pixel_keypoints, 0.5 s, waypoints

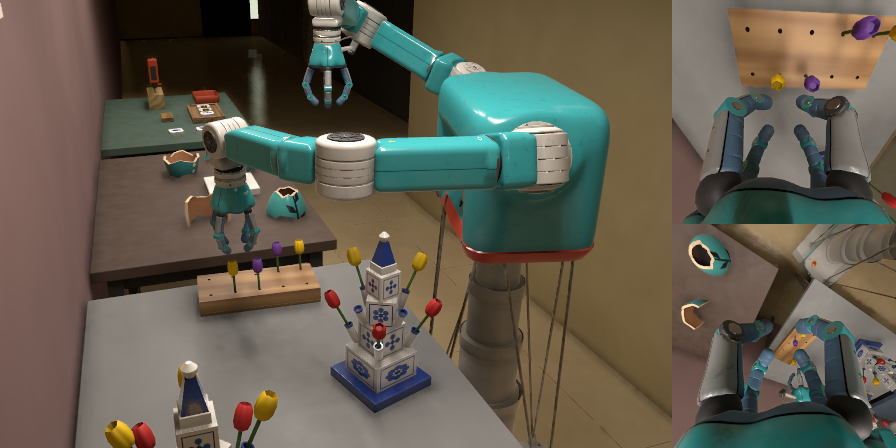R -19 -281 1414, 0 91 41, 4 41 -91, 39, tips 0 -26 123, 26 0 123, 0 27 123, -26 0 123. L -197 37 1231, 1 91 41, 49 -37 79, 40, tips 0 27 124, 26 0 124, 0 -26 123, -26 0 124. Base. Camera 679, 0 -92 -40

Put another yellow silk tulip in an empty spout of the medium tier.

R490233500490309502491318497t500500500i500500500m500500500r500500500 L392456525406529524386547521t500500500i500500500m500500500r500500500 B500500500
